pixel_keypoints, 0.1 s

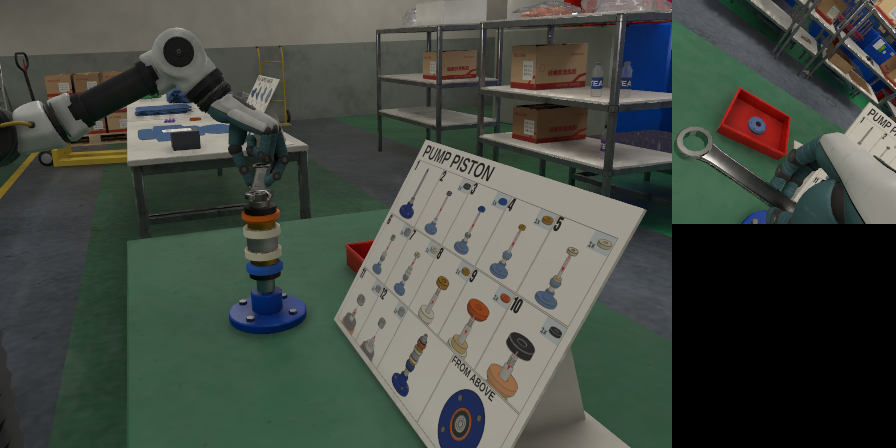R -123 -75 997, 5 96 26, 100 -7 6, 14, tips 15 31 124, 24 60 125, 7 60 125, -10 42 56, -22 41 51. Base. Camera 1209, -4 -96 -29

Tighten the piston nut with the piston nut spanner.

R425316501424428502437427499t502529488i498489496m499485492r500500500l501499501 B500500500
